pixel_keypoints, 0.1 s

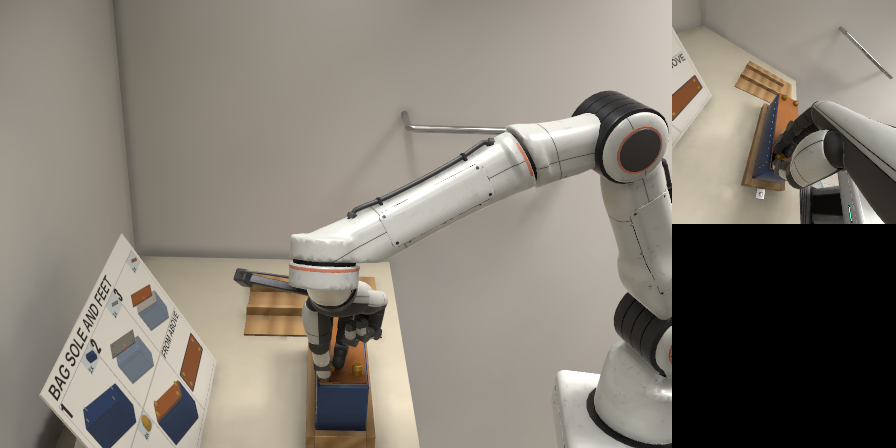R -13 215 1186, -5 89 45, 25 -42 87, 10, tips 22 51 176, 33 80 178, 9 85 178, -14 57 86, -30 57 77. Base. Camera 862, 4 -89 -45

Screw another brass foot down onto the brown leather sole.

R495608498493715497489695500t499499500i500501499m500501500r500500499l501500499 B500500500
